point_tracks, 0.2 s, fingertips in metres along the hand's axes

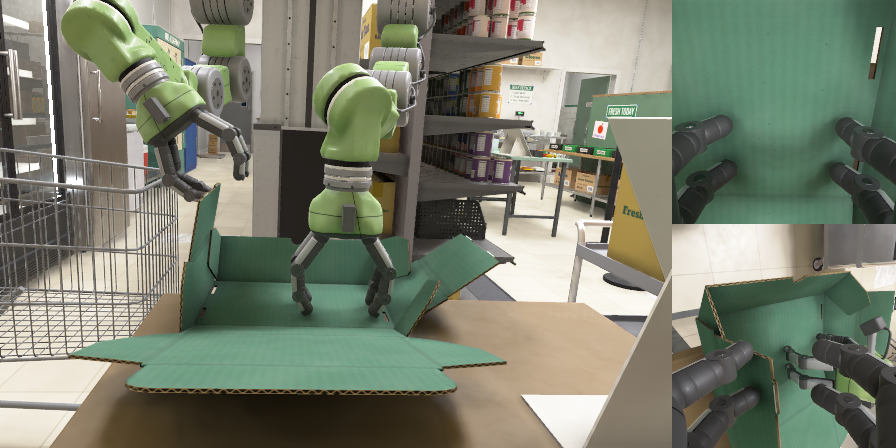R -158 -59 684, 59 79 19, 81 -58 -11, 41, tips 19 -29 147, 18 28 147, -18 28 147, -18 -27 146. L 5 101 646, -6 98 21, 100 4 7, 72, tips 19 44 146, 18 -44 146, -18 -43 146, -18 43 146. Base. Camera 253, 5 -98 -21
0: (166.0, 109.2, 0.662)
1: (204.8, 193.6, 0.688)
2: (239.1, 168.1, 0.681)
3 thumb: (0.019, -0.029, 0.147)
4 index: (0.018, 0.028, 0.147)
5 middle: (-0.018, 0.028, 0.147)
6 ring: (-0.018, -0.027, 0.146)
10: (344.7, 209.9, 0.621)
11: (373.6, 300.6, 0.649)
12: (304.1, 298.4, 0.643)
13 thumb: (0.019, 0.044, 0.146)
14 index: (0.018, -0.044, 0.146)
15 middle: (-0.018, -0.043, 0.146)
16 ring: (-0.018, 0.043, 0.146)
base: (0.000, 0.000, 0.000)

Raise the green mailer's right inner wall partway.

0: (140.6, 90.0, 0.653)
1: (181.3, 176.0, 0.679)
2: (215.4, 150.3, 0.673)
3 thumb: (0.018, -0.028, 0.147)
4 index: (0.018, 0.028, 0.146)
5 middle: (-0.018, 0.028, 0.146)
6 ring: (-0.018, -0.028, 0.146)
10: (344.6, 216.4, 0.625)
11: (372.9, 306.0, 0.653)
12: (305.4, 304.1, 0.647)
14 index: (0.018, -0.043, 0.147)
16 ring: (-0.018, 0.042, 0.147)
